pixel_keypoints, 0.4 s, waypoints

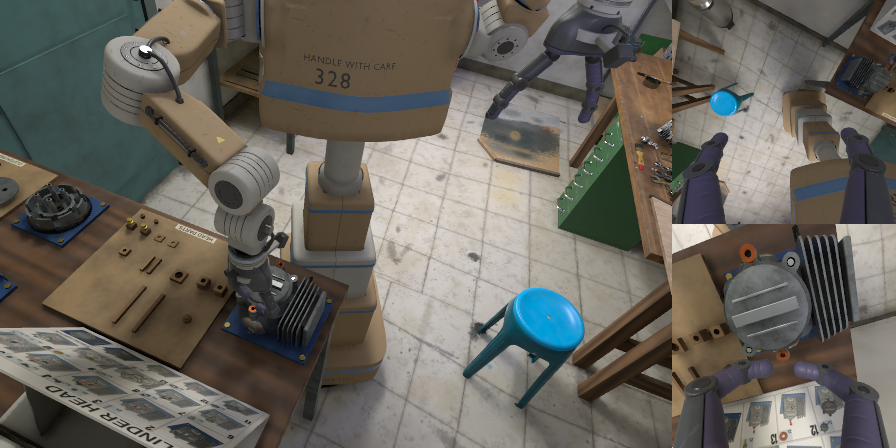R -156 151 761, -10 67 74, 75 54 -38, 21, tips 0 -19 130, 0 18 131. L 307 -167 604, -10 66 74, -99 0 -13, 126, tips 0 75 146, 0 -74 147. Base. Camera 790, 10 -66 -74

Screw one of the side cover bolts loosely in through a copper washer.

R412554490409604490422620494t500499500i500500500 L746211500 B500500500
